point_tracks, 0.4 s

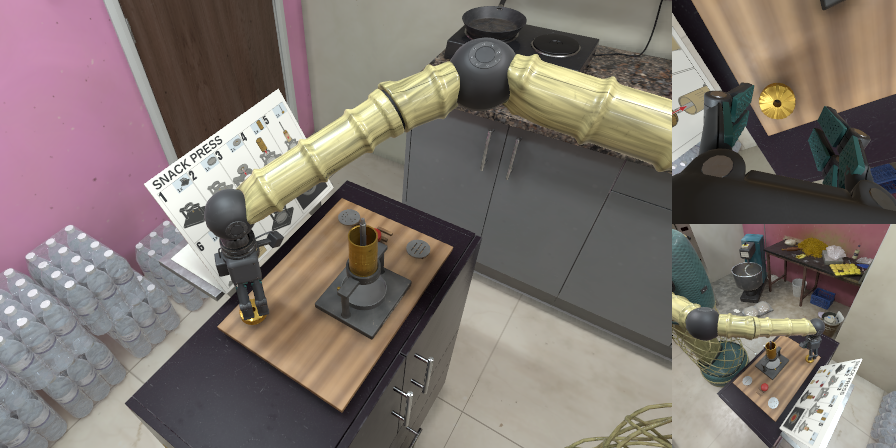R -173 144 959, 3 70 72, 28 68 -68, 78. Camera 901, -5 -69 -72
0: (240.9, 255.4, 0.873)
1: (247.5, 275.1, 0.992)
2: (255.0, 312.4, 0.926)

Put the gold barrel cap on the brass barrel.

0: (240.5, 255.2, 0.877)
1: (246.6, 274.6, 0.996)
2: (255.2, 311.6, 0.931)
